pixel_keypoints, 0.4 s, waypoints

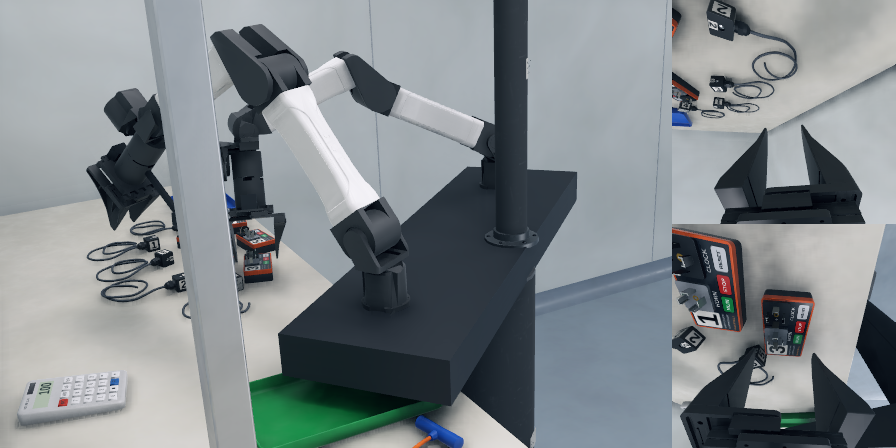R -153 59 1538, 9 100 -1, 99 -9 4, 75. L -385 -7 1454, -55 57 61, -53 32 -78, 45. Camera 588, -7 -94 -32

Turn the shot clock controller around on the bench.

R416473506398568505446560506
